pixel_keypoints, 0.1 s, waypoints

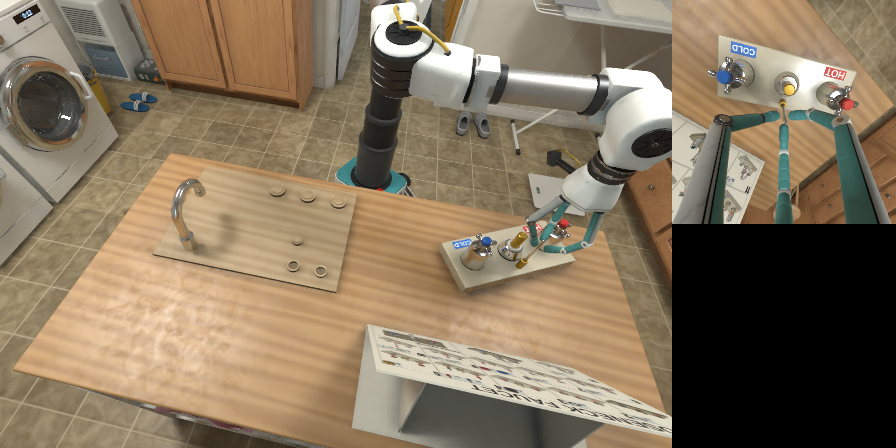R 432 38 693, 1 59 81, 100 2 -2, 15, tips 0 -14 199, 12 7 199, -12 7 199. Base. Camera 698, 5 -59 -81

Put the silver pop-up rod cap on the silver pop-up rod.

R737471500695526500715526500t500499500i500501500m499501500 B500501500
